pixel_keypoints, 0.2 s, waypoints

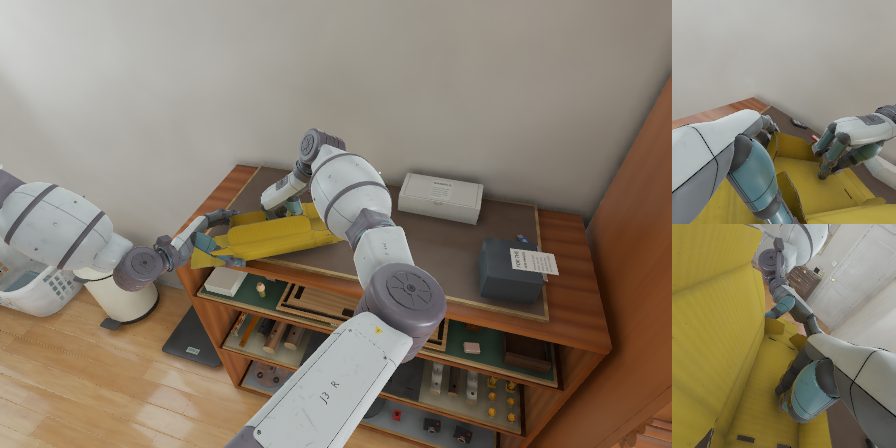R -135 13 1004, 5 73 68, -100 6 2, 0, tips 18 48 151, 28 61 154, 9 55 85. L -249 38 982, 88 16 45, 22 70 -68, 119, tips 21 22 145, 30 -137 146, 6 -119 155. Base. Camera 715, -5 -74 -68

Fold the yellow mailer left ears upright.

R443458508455509507445511507t502501500i500505501m500500499 L356509501405548504403493499t500493503i500509505m500513499 B500500500
